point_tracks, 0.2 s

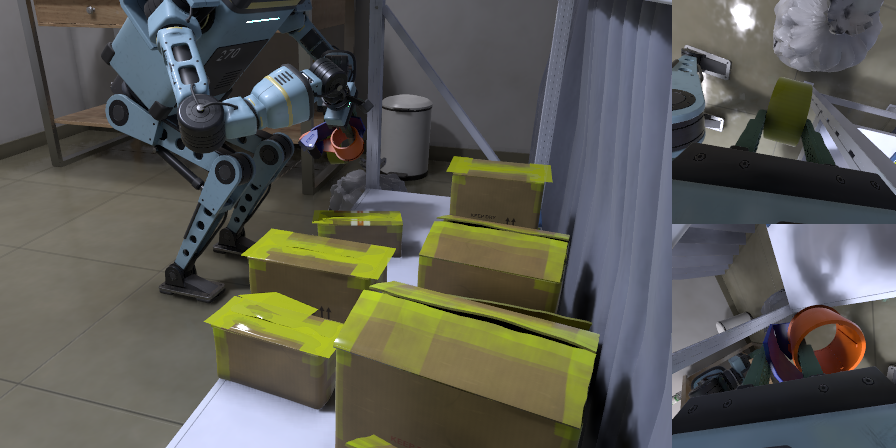R 42 -255 1464, 29 39 87, -29 91 -31, 33. L 2 -282 1767, 0 92 39, 96 11 -26, 48. Base. Camera 899, 0 -92 -40
0: (337.8, 99.2, 1.360)
1: (353.8, 117.3, 1.473)
2: (348.2, 134.6, 1.456)
10: (335.5, 95.5, 1.720)
11: (345.9, 134.5, 1.759)
12: (325.2, 133.0, 1.776)
base: (0.000, 0.000, 0.000)

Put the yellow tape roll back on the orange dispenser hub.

0: (337.9, 99.1, 1.359)
1: (352.2, 122.5, 1.467)
2: (349.9, 129.1, 1.461)
10: (335.6, 95.4, 1.720)
11: (344.4, 134.3, 1.760)
12: (326.7, 133.0, 1.775)
base: (0.004, -0.033, 0.044)
